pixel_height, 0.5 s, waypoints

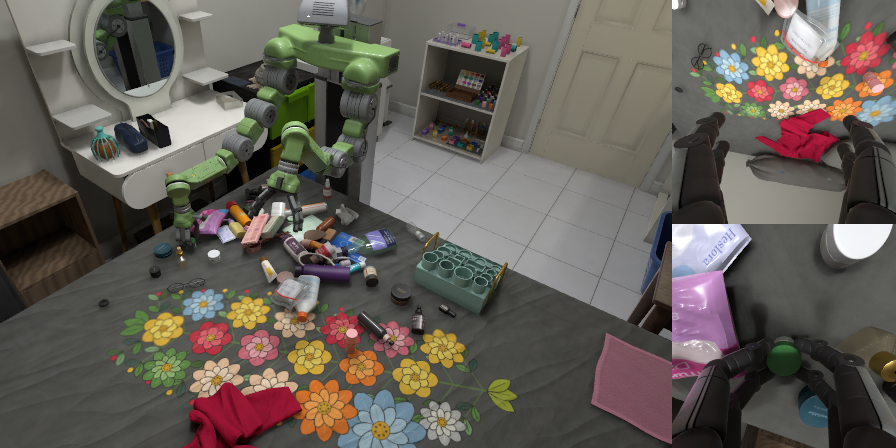R -537 1131 1310, 0 100 0, -11 0 -99, 21, tips 19 -18 147, 18 19 147, -18 18 147, -18 -18 147. L -155 811 1042, -23 87 -44, 94 7 -35, 126, tips 18 74 147, 18 -74 147, -18 -74 147, -18 74 147. Base. Camera 1163, 2 62 79, 100 -3 0

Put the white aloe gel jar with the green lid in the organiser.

R188236050501499500483t500508497i500489497m500490497r500509496 L275219353 B500500500
